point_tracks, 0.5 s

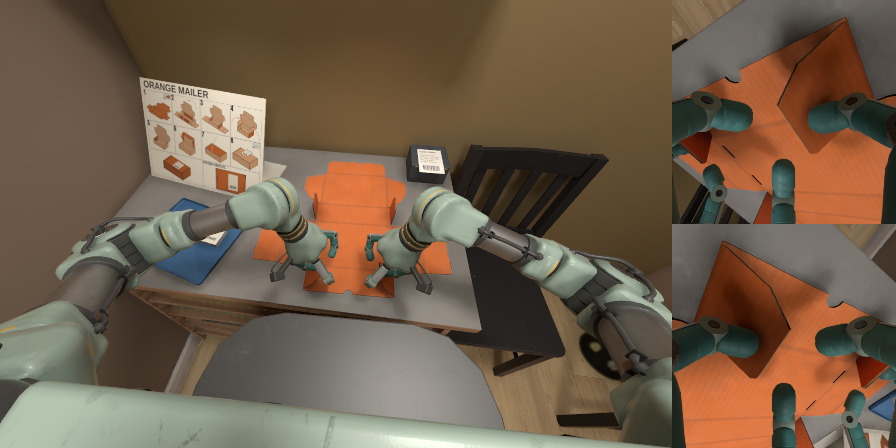R 93 112 621, -36 55 76, -93 -29 -24, 45, tips 0 -28 133, 27 16 132, -27 16 132. L -26 104 627, 37 59 72, -93 16 34, 44, tips 0 27 134, 28 -16 133, -27 -16 133. Base. Head 5 52. Camera 614, 0 -61 -79
0: (402.0, 245.9, 0.530)
1: (386.0, 273.5, 0.629)
2: (361.7, 266.9, 0.613)
3: (0.000, -0.028, 0.133)
4: (0.027, 0.016, 0.132)
5: (-0.027, 0.016, 0.132)
10: (301.4, 238.5, 0.541)
11: (312.2, 267.5, 0.638)
12: (336.7, 264.7, 0.616)
13: (0.000, 0.027, 0.134)
14: (0.028, -0.016, 0.133)
15: (-0.027, -0.016, 0.133)
base: (0.000, 0.000, 0.000)
head: (0.088, 0.908)

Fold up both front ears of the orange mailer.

0: (382.0, 254.0, 0.559)
1: (377.3, 279.6, 0.658)
2: (351.4, 274.8, 0.649)
3: (0.000, -0.032, 0.134)
4: (0.028, 0.016, 0.132)
5: (-0.028, 0.016, 0.132)
10: (319.5, 249.1, 0.566)
11: (319.5, 274.8, 0.666)
12: (345.9, 274.2, 0.649)
13: (0.000, 0.033, 0.134)
14: (0.028, -0.016, 0.132)
15: (-0.028, -0.016, 0.132)
head: (0.090, 0.907)
